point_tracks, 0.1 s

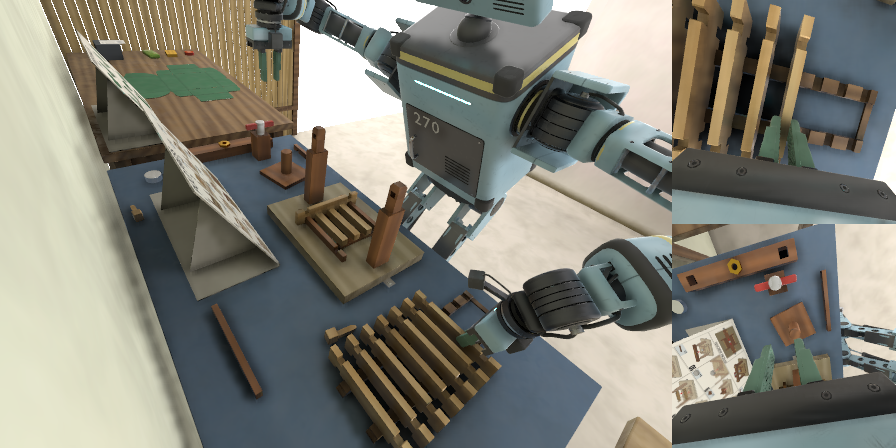R -187 -422 874, -12 76 64, 80 -31 51, 28. L 254 219 593, -28 54 79, 80 -33 51, 11. Base. Camera 567, 11 -75 -65
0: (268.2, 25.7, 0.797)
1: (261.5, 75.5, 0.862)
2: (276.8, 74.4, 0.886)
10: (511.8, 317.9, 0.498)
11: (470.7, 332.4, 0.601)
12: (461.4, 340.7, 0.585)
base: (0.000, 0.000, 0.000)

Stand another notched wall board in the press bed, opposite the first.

10: (518.4, 307.0, 0.482)
11: (473.4, 325.2, 0.582)
12: (467.3, 330.6, 0.572)
